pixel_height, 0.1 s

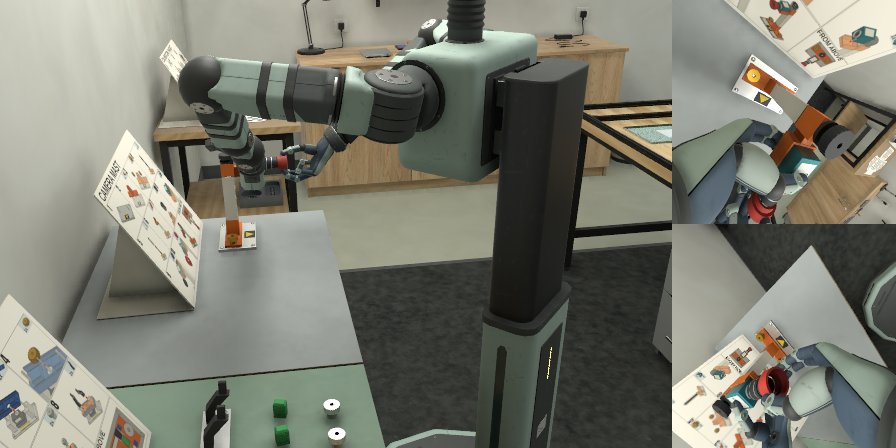R -136 523 1491, -99 -2 -14, -2 100 -1, 30, tips 13 18 104, 20 61 105, 5 60 105, -9 36 47. L -217 526 1477, -4 -1 100, 3 -100 -1, 33, tips 12 -14 104, 21 -60 106, 5 -60 105, -8 -37 47. Base. Camera 710, -1 42 91, 100 3 0

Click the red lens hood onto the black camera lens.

R282161188500500500485t502526491i498485496m499487495r500500500 L250165185500500500485t503466488i497520494m499518492r500500500 B500500500
